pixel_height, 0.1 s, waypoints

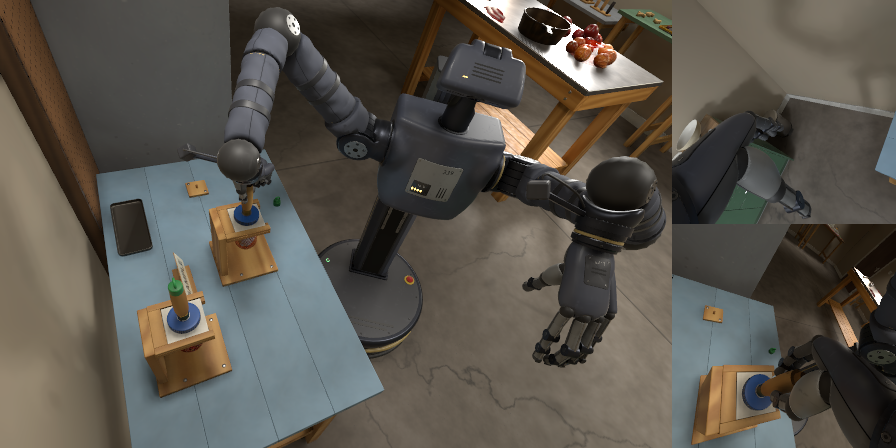R -87 649 603, 0 100 0, 12 0 99, 19, tips 15 30 124, 24 62 125, 6 65 125, -10 41 57, -22 41 52. L 398 465 250, 0 100 0, 16 0 99, 96, tips 15 12 123, 21 -106 124, 4 -106 125, -13 -107 122, -28 -104 102. Base. Camera 915, 14 76 63, 98 -19 0

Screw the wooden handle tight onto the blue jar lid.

R245192266499574500485t502518494i498491497m500490496r500501499l500500500 L535318450 B500500501
